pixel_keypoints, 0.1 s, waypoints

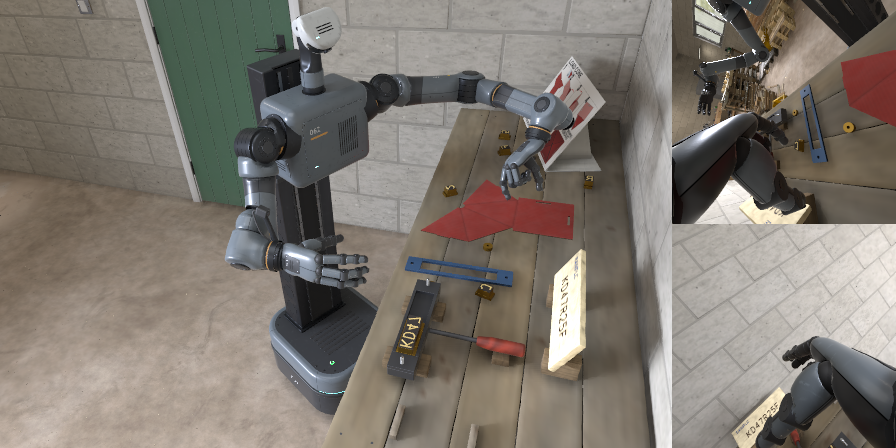R 27 56 1093, 92 -15 35, 38 41 -83, 96, tips 17 -13 122, 29 106 123, 6 107 125, -18 107 121. L 508 -90 1442, 26 95 17, 95 -28 9, 47, tips 17 -3 124, 27 -89 125, 6 -44 75, -13 -40 67. Base. Camera 1056, -8 -80 -60

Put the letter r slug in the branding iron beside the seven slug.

R457555500 L682372517707426516686438530t500500500i500501500m500500500r500500500 B500500500
